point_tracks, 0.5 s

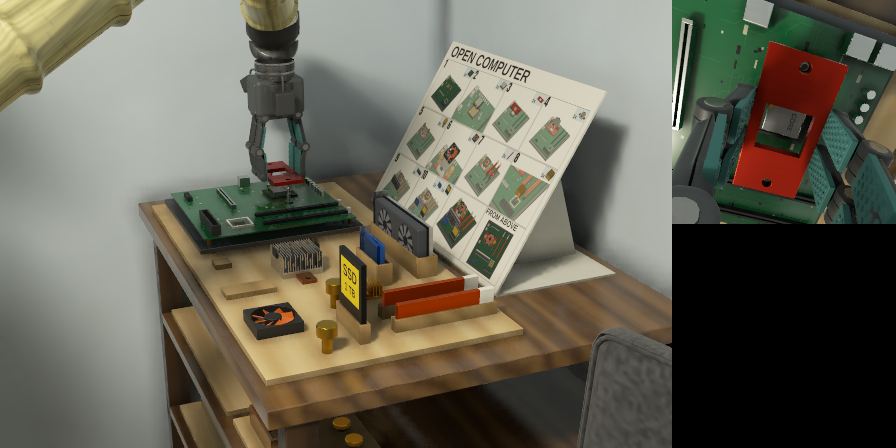R -95 -96 1590, 1 94 35, 93 -14 35, 51. Camera 544, -1 -94 -35
0: (274.6, 91.9, 1.549)
1: (256.4, 166.8, 1.578)
2: (297.8, 161.4, 1.603)

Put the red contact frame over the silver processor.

0: (274.8, 100.3, 1.552)
1: (259.9, 174.4, 1.584)
2: (295.6, 169.5, 1.605)
